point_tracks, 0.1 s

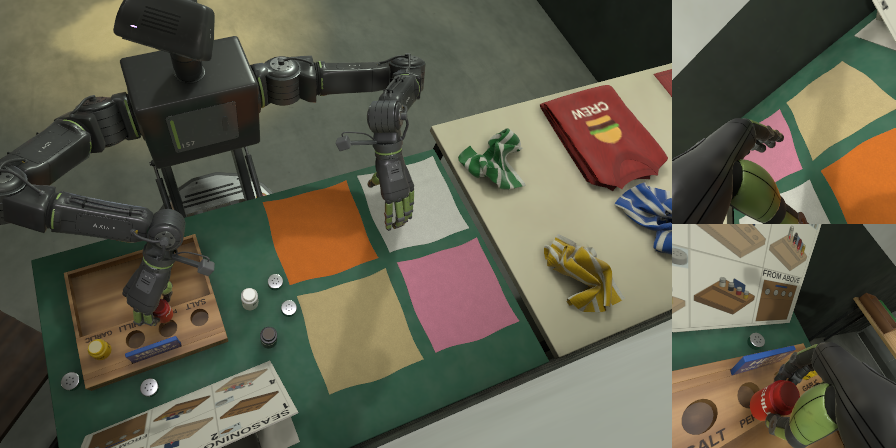R -387 184 1085, -12 44 89, -47 77 -44, 32, tips 15 23 124, 24 71 125, 6 70 125, -10 43 56, -22 42 51. L 106 -46 1168, -11 43 89, -37 -85 37, 96, tips 15 12 123, 21 -106 124, 4 -106 125, -13 -107 122, -28 -104 102. Base. Camera 1216, 11 -44 -89
0: (146.4, 289.5, 0.978)
1: (165.8, 297.0, 1.097)
2: (150.9, 317.1, 1.074)
3: (0.015, 0.023, 0.124)
4: (0.024, 0.071, 0.125)
5: (0.006, 0.070, 0.125)
6: (-0.010, 0.043, 0.056)
7: (-0.022, 0.042, 0.051)
10: (391.0, 177.0, 1.061)
11: (370.3, 183.2, 1.189)
12: (390.3, 224.3, 1.147)
13: (0.015, 0.012, 0.123)
14: (0.021, -0.106, 0.124)
15: (0.004, -0.106, 0.125)
16: (-0.013, -0.107, 0.122)
17: (-0.028, -0.104, 0.102)
base: (0.000, 0.000, 0.000)

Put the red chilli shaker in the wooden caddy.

0: (126.1, 302.1, 0.966)
1: (145.6, 311.5, 1.081)
2: (134.7, 326.0, 1.064)
3: (0.017, 0.046, 0.118)
4: (0.022, 0.058, 0.122)
5: (0.006, 0.059, 0.121)
7: (-0.021, 0.042, 0.051)
10: (390.8, 177.0, 1.061)
11: (370.1, 183.2, 1.189)
12: (390.1, 224.3, 1.146)
